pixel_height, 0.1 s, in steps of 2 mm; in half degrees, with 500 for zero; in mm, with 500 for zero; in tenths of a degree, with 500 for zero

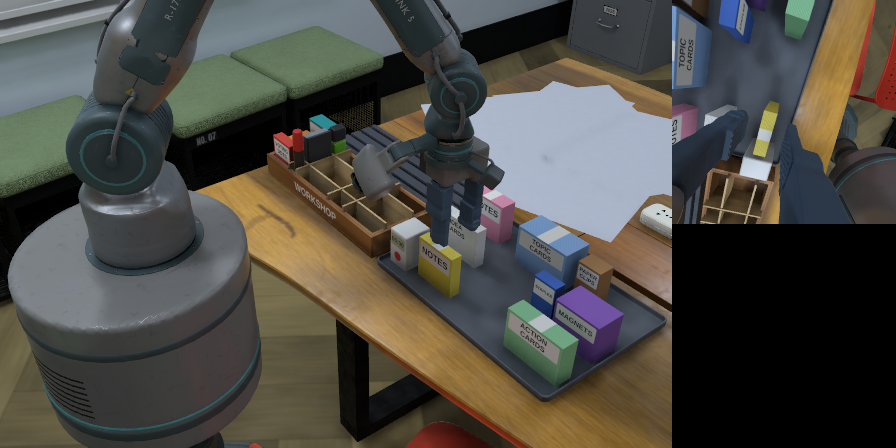R 139 664 901, -2 100 1, -83 -1 -56, 43. Base. Camera 1556, -2 58 82, 100 3 0

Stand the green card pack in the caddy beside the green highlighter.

R468255443499500499500 B500500500
